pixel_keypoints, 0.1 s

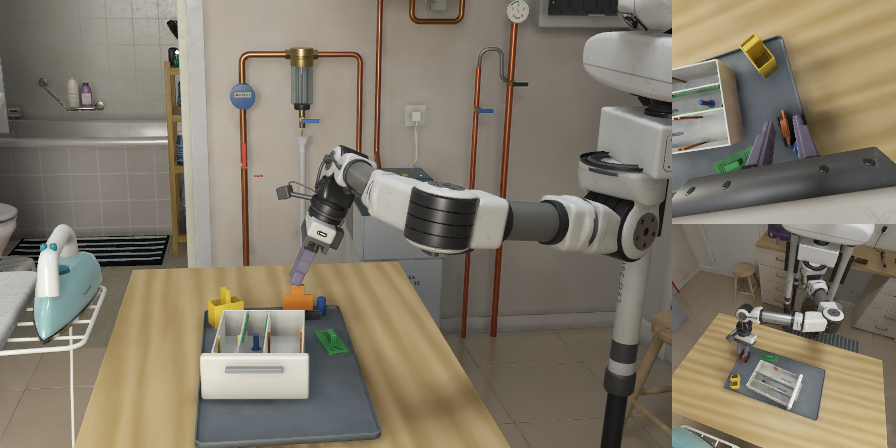R -72 95 1517, -41 88 23, -6 -28 96, 26. Camera 604, 1 -96 -28

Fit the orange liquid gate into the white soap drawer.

R487490500460582500460569500
